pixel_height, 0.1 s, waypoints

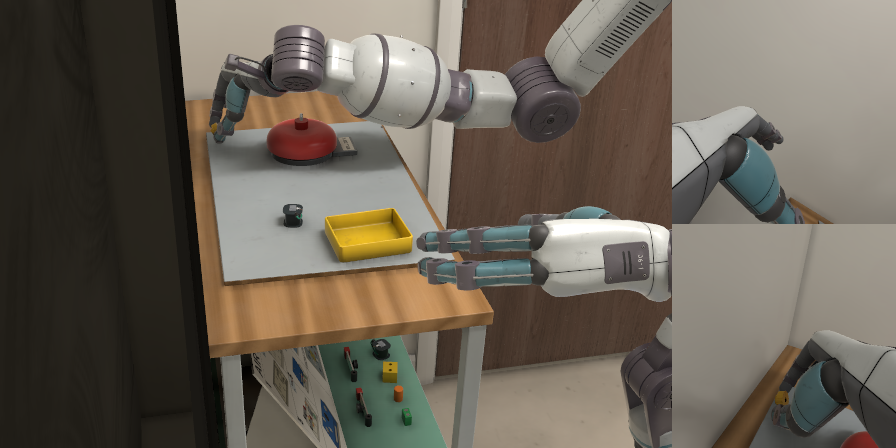R -205 634 1420, -44 90 7, -28 -21 94, 9, tips 22 37 153, 23 78 155, 8 56 80. L 148 442 725, -63 33 70, 77 16 61, 119, tips 21 13 152, 30 -130 154, 6 -130 154. Base. Camera 684, 0 51 86, 100 0 0

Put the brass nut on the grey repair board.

R221128052507490487491t502507498i501494498m500500500 L486237242 B500500500
